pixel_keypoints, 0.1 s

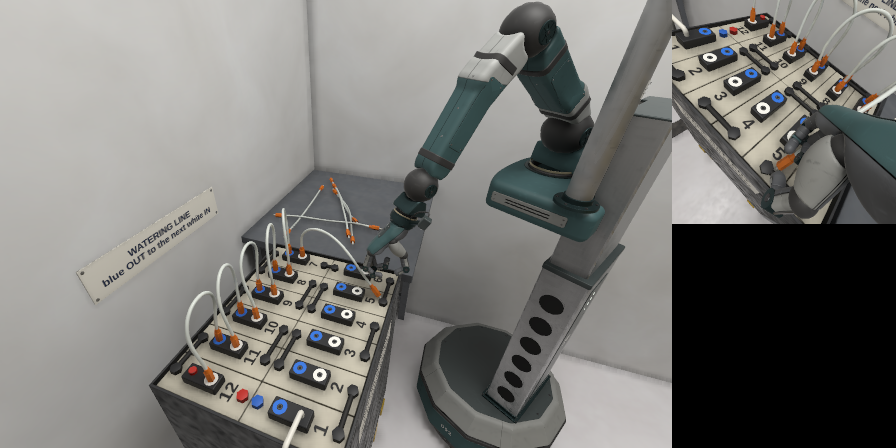R 131 132 781, 25 94 25, -95 19 24, 16, tips 16 25 107, 17 68 107, 6 44 75. Base. Camera 1479, -1 -84 -54

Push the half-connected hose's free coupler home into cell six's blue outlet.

R539514490554577507543581500t499500500i500500500m500500500 B500500500
